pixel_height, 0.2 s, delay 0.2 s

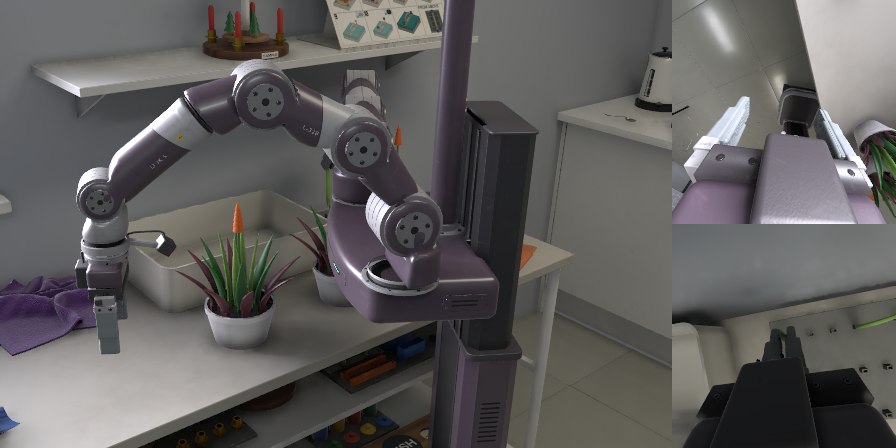R -6 742 2221, -32 86 40, 78 0 62, 10. L -330 638 1080, 0 100 0, -13 0 99, 94. Base. Camera 922, 1 39 92, 100 -2 0

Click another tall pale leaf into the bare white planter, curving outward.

R328160191499500500490 L113327284 B500500500
